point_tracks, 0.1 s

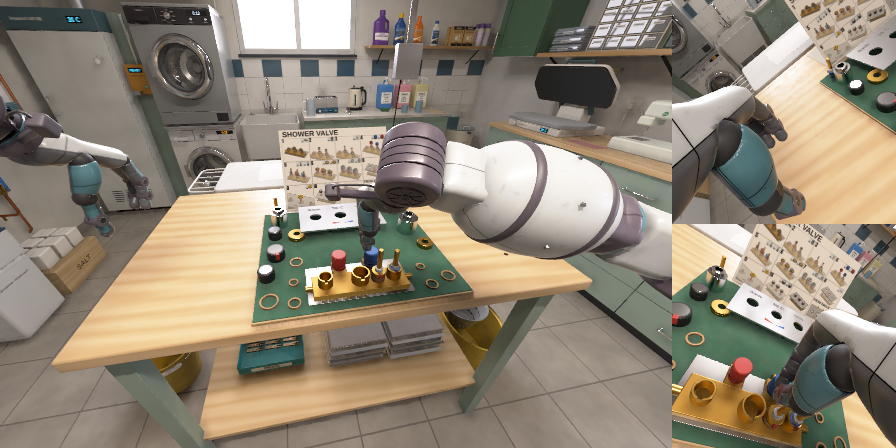R 67 36 543, -2 80 60, -2 -60 80, 0, tips 21 49 153, 25 65 155, 9 54 91. L -411 -23 485, 0 83 55, 0 55 -83, 75, tips 21 -11 154, 30 -105 155, 6 -106 154. Base. Head -10 33. Camera 481, 0 -84 -55
0: (371.5, 191.0, 0.471)
1: (366.3, 242.4, 0.535)
2: (365.2, 236.4, 0.551)
3: (0.021, 0.049, 0.153)
4: (0.025, 0.065, 0.155)
5: (0.009, 0.054, 0.091)
10: (89.3, 149.7, 0.419)
11: (104.1, 224.8, 0.445)
12: (139.1, 199.8, 0.524)
13: (0.021, -0.011, 0.154)
14: (0.030, -0.105, 0.155)
15: (0.006, -0.106, 0.154)
base: (0.000, 0.000, 0.000)
head: (-0.173, 0.577)

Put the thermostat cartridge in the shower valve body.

0: (374.9, 191.3, 0.472)
1: (369.4, 242.4, 0.537)
2: (367.7, 236.4, 0.553)
3: (0.021, 0.040, 0.153)
4: (0.023, 0.077, 0.155)
5: (0.008, 0.054, 0.091)
10: (89.2, 149.5, 0.418)
11: (103.9, 224.9, 0.445)
12: (139.1, 199.6, 0.524)
13: (0.022, -0.010, 0.154)
14: (0.030, -0.106, 0.155)
head: (-0.173, 0.579)
